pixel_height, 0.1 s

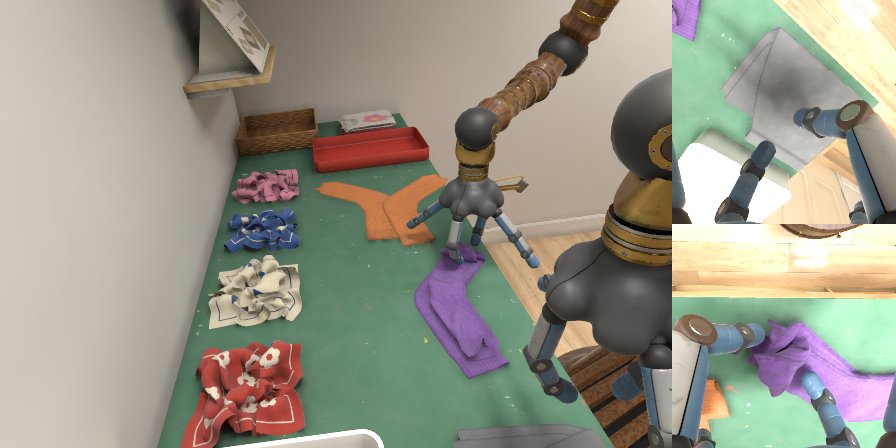R 237 611 835, -2 100 -2, -64 -3 -77, 62, tips 0 -41 179, 146 0 158, 0 41 179, -146 0 157. L 229 415 306, 0 100 0, 100 0 -3, 35, tips 0 28 179, 146 0 157, 0 -27 178, -143 0 160. Base. Camera 644, -5 52 85, 99 10 0

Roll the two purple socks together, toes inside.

R466250026499500501501t500500500i500500500m500500500r501500500 L596386229t500500499i500500500m500500500r496500497 B500500500
